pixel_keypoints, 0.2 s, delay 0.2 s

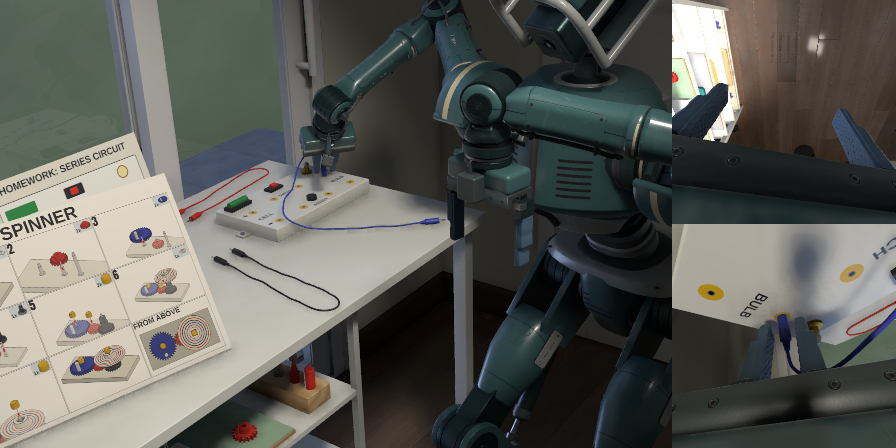R -25 -126 2162, -8 54 84, -97 13 -18, 24. L 211 27 1379, 6 91 41, 63 29 -72, 110. Base. Camera 1615, -6 -91 -41

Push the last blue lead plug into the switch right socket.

R492352494499401494477405494 L650407500 B500500500
